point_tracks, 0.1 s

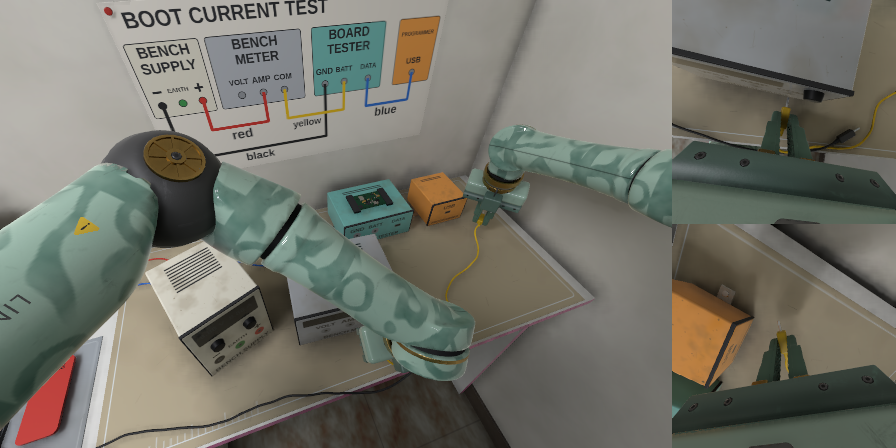R 338 -14 709, 9 58 81, 88 33 -34, 11. L 80 191 520, -11 35 93, 97 -18 18, 11. Base. Head -5 46. Camera 1378, 0 -70 -72
0: (498.0, 181.1, 0.612)
1: (473.7, 214.7, 0.714)
2: (487.5, 219.0, 0.704)
10: (404.3, 334.3, 0.408)
11: (390.3, 332.9, 0.523)
12: (373.4, 337.3, 0.517)
base: (0.000, 0.000, 0.000)
head: (-0.089, 0.801)

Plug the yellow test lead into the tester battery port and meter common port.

0: (498.0, 181.1, 0.612)
1: (476.0, 215.4, 0.712)
2: (485.1, 218.3, 0.705)
10: (402.2, 330.6, 0.412)
11: (385.9, 330.7, 0.526)
12: (375.0, 333.5, 0.522)
head: (-0.091, 0.802)
